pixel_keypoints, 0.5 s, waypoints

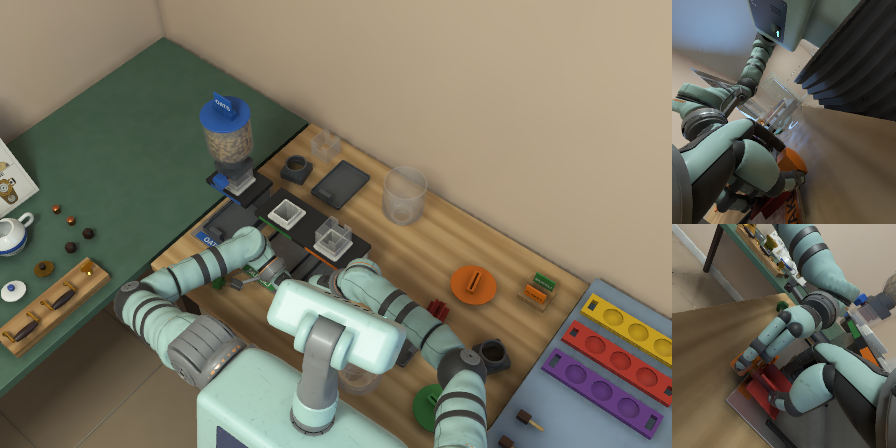R -38 179 1657, -3 59 81, -80 -50 33, 9, tips 13 28 103, 17 50 105, 4 49 105. L -75 213 1642, 36 78 52, -65 -19 73, 16, tips 15 -20 104, 14 -61 105, 5 -38 53. Base. Camera 1478, -1 -60 -80

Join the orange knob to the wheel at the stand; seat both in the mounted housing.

R483573500488622499477608500t500498500i500501500m500502500 L447579501464634498469639504t502462482i505538482m500500500 B500500500
